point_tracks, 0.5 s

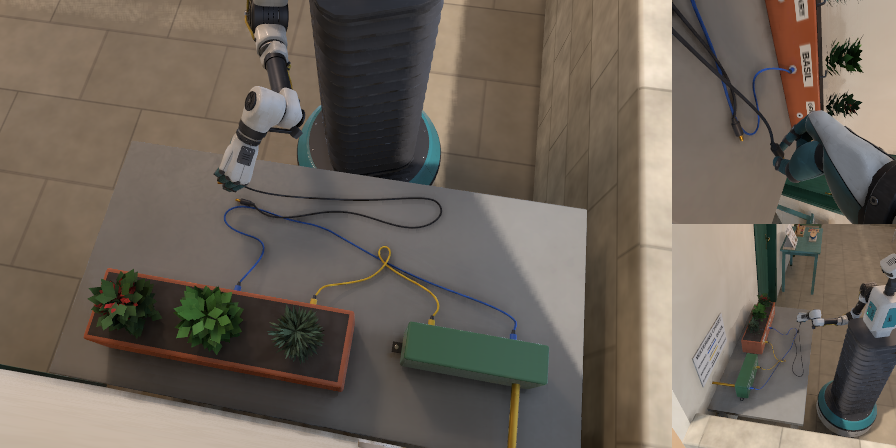R -263 -103 1312, -60 28 75, 0 94 -35, 3, tips 15 35 124, 16 60 125, 7 45 63, -10 42 56, -22 41 51. Base. Camera 2075, -4 -36 -93
0: (249.8, 161.8, 1.222)
1: (226.1, 175.8, 1.316)
2: (225.4, 184.4, 1.308)
3: (0.015, 0.035, 0.124)
4: (0.016, 0.060, 0.125)
5: (0.007, 0.045, 0.063)
6: (-0.010, 0.042, 0.056)
7: (-0.022, 0.041, 0.051)
base: (0.000, 0.000, 0.000)

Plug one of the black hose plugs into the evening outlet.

0: (249.8, 161.7, 1.222)
1: (226.1, 176.1, 1.315)
2: (225.4, 183.8, 1.308)
3: (0.016, 0.042, 0.122)
4: (0.017, 0.052, 0.123)
6: (-0.010, 0.041, 0.057)
7: (-0.021, 0.041, 0.051)
base: (0.046, 0.038, 0.131)
